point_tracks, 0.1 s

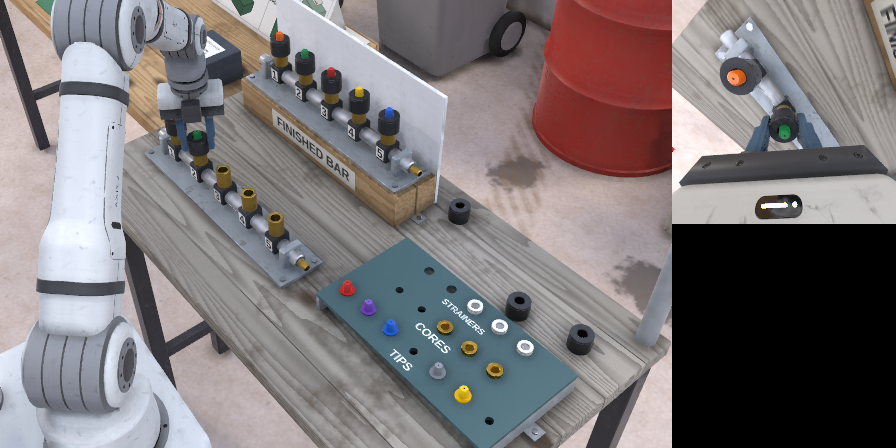R -253 -150 1513, 1 71 70, 99 -9 9, 37. Base. Camera 1048, -1 -72 -70
0: (188.5, 86.9, 1.429)
1: (181.3, 142.6, 1.510)
2: (212.6, 140.0, 1.515)
base: (0.000, 0.000, 0.000)

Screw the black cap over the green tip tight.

0: (189.1, 86.9, 1.429)
1: (179.0, 143.1, 1.510)
2: (215.8, 140.1, 1.515)
